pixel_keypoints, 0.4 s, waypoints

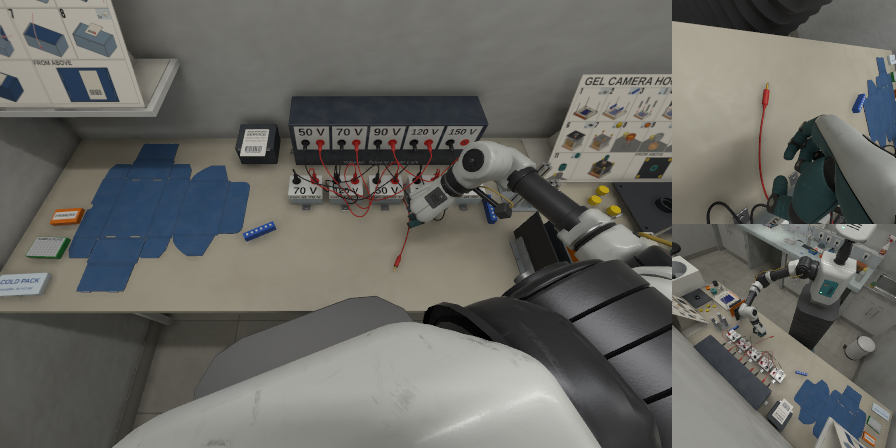R 226 -23 733, 9 13 99, -82 57 0, 10, tips 18 29 107, 18 65 108, 6 43 74, -10 40 66, -21 39 60. Base. Head -20 60. Camera 713, 0 -49 -87

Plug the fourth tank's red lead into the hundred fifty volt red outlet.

R584476526581518495566518496t500500500i500500500m500500500l500500500 B500500500
